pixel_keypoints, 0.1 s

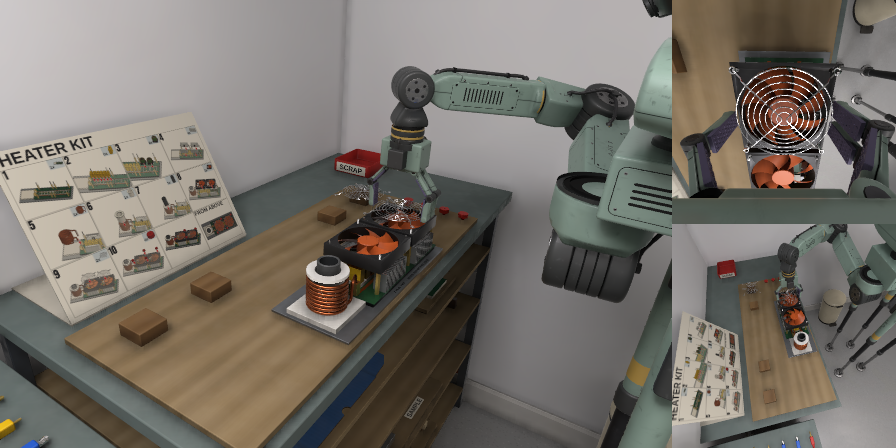R 131 -30 1007, -4 90 43, 84 26 -47, 109. Base. Camera 514, 4 -90 -42

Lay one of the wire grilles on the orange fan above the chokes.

R567400505536473502588495507 B500500500
